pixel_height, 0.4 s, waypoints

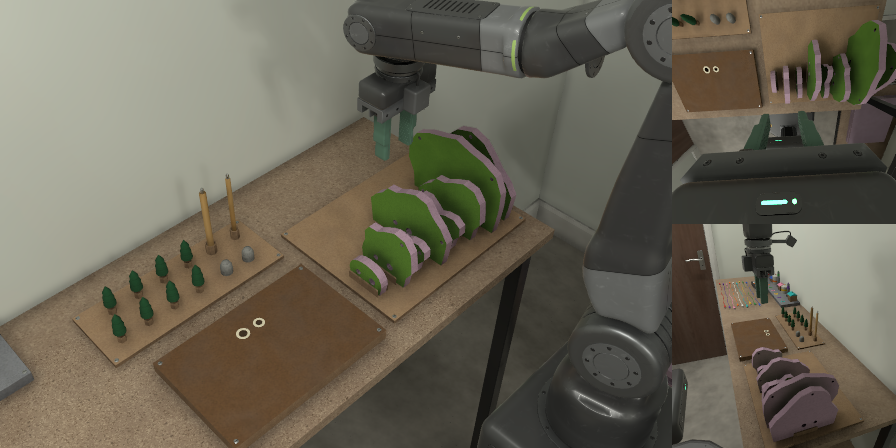R 80 689 907, 0 100 0, 71 0 71, 40. Base. Camera 972, 0 68 73, 100 1 0

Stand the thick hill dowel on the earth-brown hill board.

R301157234501461503494 B500500500
